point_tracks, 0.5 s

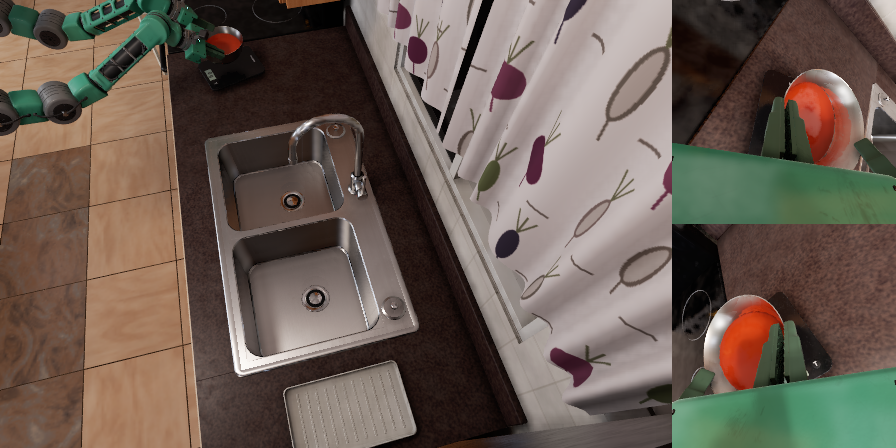R -391 -590 1492, 67 7 74, 14 97 -22, 4. L -444 -715 1560, 74 14 66, 46 61 -65, 3. Base. Camera 2057, 0 -48 -88
0: (192.1, 41.8, 1.404)
1: (223.2, 52.0, 1.495)
2: (223.8, 58.1, 1.489)
10: (182.0, 12.9, 1.481)
11: (214.8, 29.1, 1.553)
12: (213.0, 27.2, 1.567)
base: (0.000, 0.000, 0.000)

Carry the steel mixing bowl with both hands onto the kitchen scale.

0: (191.9, 41.8, 1.400)
1: (223.2, 52.1, 1.491)
2: (223.7, 57.1, 1.487)
10: (182.6, 12.9, 1.477)
11: (215.4, 28.8, 1.549)
12: (213.8, 27.1, 1.562)
base: (-0.001, 0.004, 0.007)
